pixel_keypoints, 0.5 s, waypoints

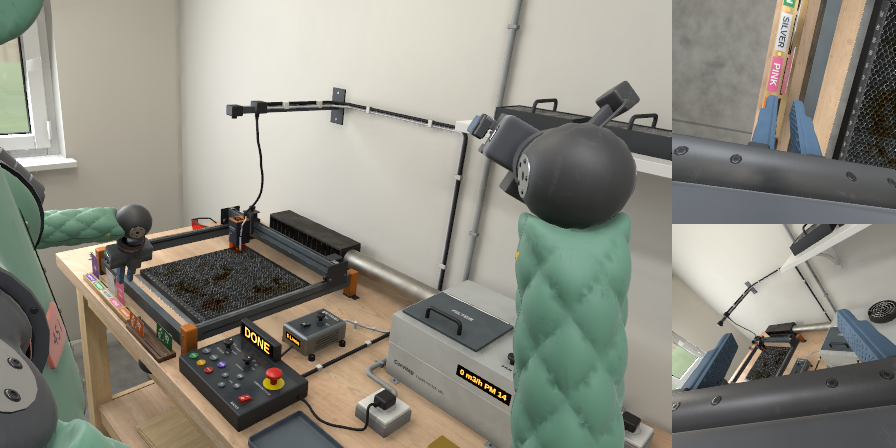R 223 -89 625, 12 -24 96, 86 50 2, 110. L -581 148 1411, -34 74 58, 73 -18 66, 15. Base. Camera 790, 8 -93 -35

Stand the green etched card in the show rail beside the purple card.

R707408501635350501725430501 L297516486306576467293581467 B500500500
